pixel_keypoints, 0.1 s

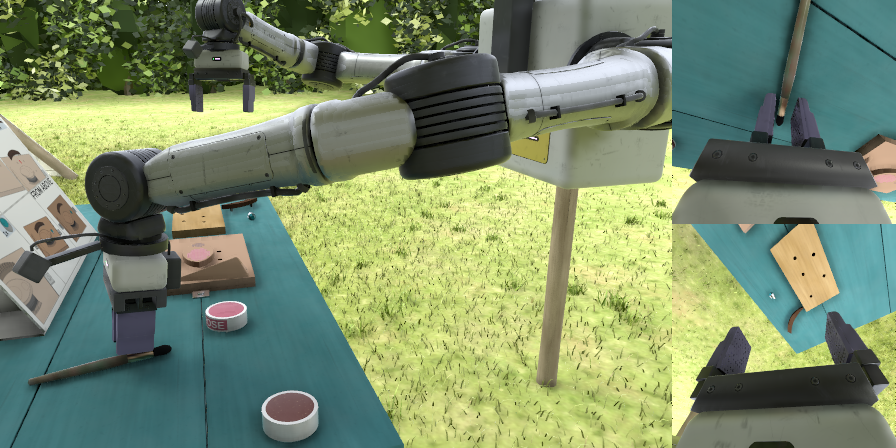R -224 -234 1101, -1 99 16, -99 -4 15, 94. L -228 125 625, -10 97 23, -47 -25 85, 22. Base. Camera 330, -1 -96 -29

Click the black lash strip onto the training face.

R385229500 L298448478 B500500500
